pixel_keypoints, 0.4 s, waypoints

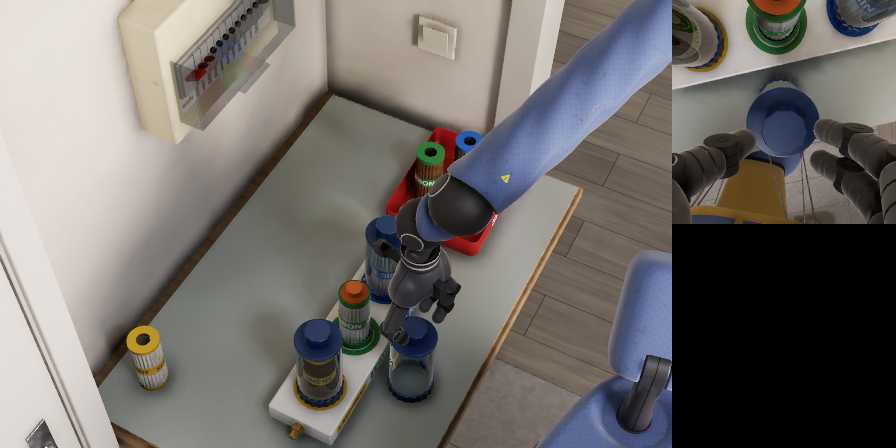R 132 160 1692, 4 60 80, 70 -58 41, 48, tips 0 -36 176, 15 35 178, -15 35 178. Camera 2472, -1 -63 -77

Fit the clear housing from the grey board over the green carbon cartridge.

R579594510562675509592634510t500500500i500501500m500500500
